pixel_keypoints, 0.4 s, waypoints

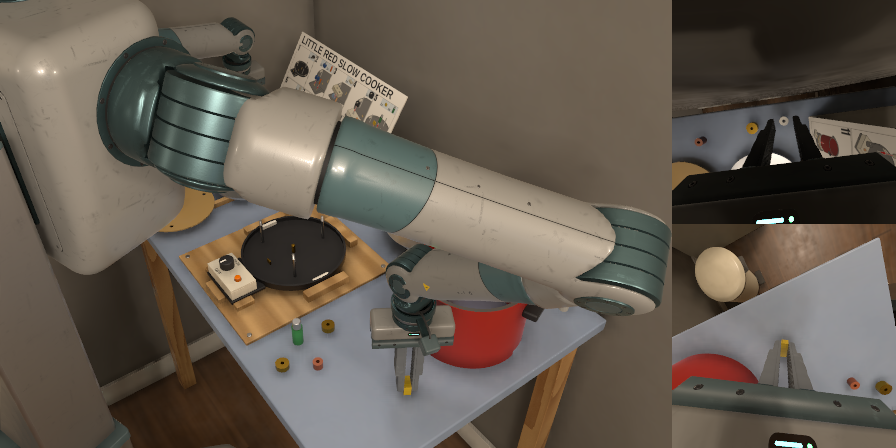R 123 272 1139, 2 77 64, -100 4 -2, 12. L -250 -258 1723, -6 69 72, 82 -38 43, 33. Base. Camera 961, -2 -77 -64

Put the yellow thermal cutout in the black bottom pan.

R559619493562691493550692493 L402294500 B500500500
